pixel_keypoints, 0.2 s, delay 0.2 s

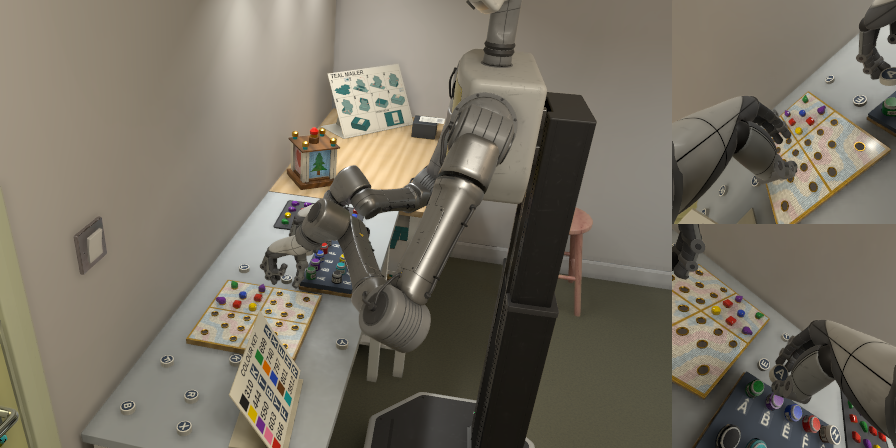R -78 66 1730, -5 88 47, -98 -13 14, 23, tips 15 30 134, 25 70 135, 7 69 135, -12 47 60. L -124 138 1534, -5 88 48, 93 21 -30, 37, tips 14 -24 134, 26 -78 135, 7 -78 135, -11 -44 71. Base. Camera 990, 4 -88 -47

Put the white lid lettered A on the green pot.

R476482497481539498471537497t500517495i499492498m499491497r500500500 L450519500460586500439577500t500500500i500500500m500499500r500500500 B500500500
